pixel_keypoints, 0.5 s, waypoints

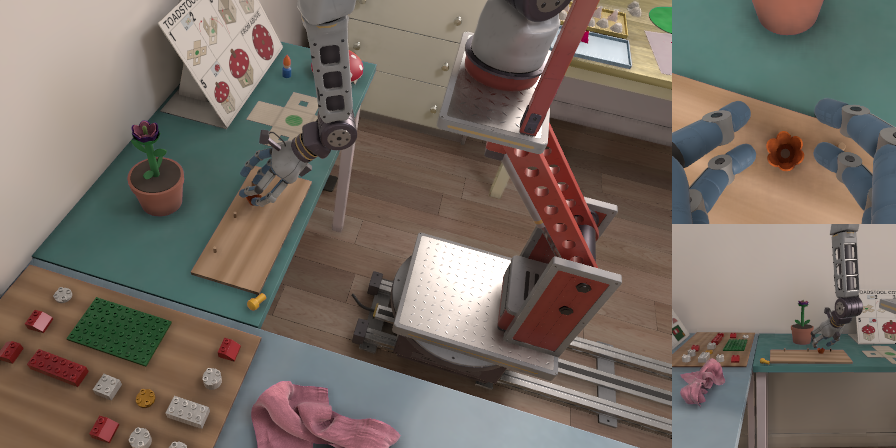R -188 -85 1206, -76 45 47, -6 -76 64, 45, tips 18 -31 146, 18 30 147, -18 31 147, -18 -31 147. Camera 938, 8 -65 -76

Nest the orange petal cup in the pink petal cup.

R451411513412466515413437511t500501500i500498500m500500500r500502500
